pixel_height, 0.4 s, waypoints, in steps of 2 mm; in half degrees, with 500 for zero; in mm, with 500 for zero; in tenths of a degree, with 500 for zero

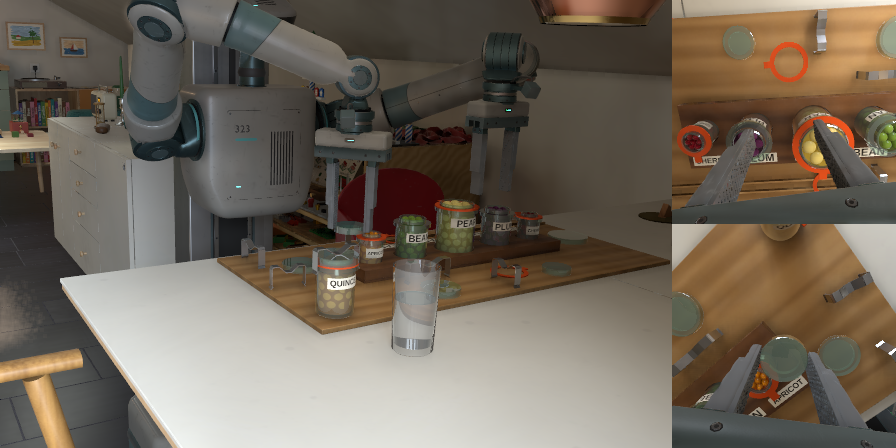R 36 310 1263, 0 100 0, -95 0 31, 55. L 314 261 1402, -1 100 1, -81 0 -59, 71. Base. Camera 1171, 1 24 97, 100 -3 0

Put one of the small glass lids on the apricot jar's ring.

R370218431500501499490 L531216430500491499500 B500500500
